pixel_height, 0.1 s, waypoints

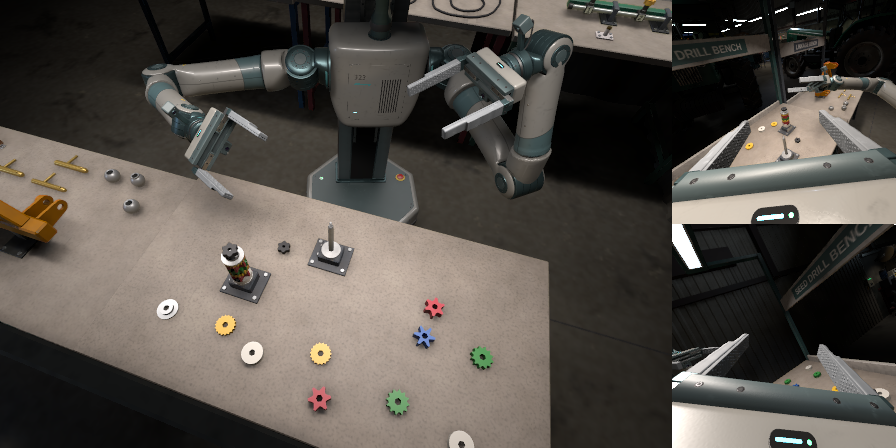R -188 523 498, 66 -19 -72, -53 57 -63, 128. L 191 452 584, -90 26 -36, -37 -1 93, 128. Base. Camera 872, 0 83 56, 100 0 0

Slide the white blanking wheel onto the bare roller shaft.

R236175327502497519500 L430108421500500500500 B499500500
